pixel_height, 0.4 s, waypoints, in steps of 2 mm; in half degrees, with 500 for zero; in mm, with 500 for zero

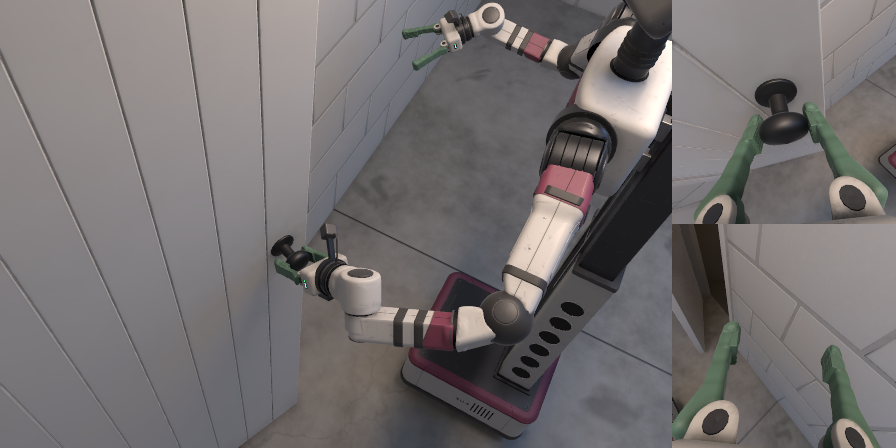R 273 1075 1321, -91 40 -15, -18 -5 98, 100. L -6 1049 647, -53 58 61, 81 13 58, 47. Camera 2067, 6 82 57, 100 -7 0

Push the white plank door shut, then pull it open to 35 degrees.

R411048496500500500500 L318296510494513494490
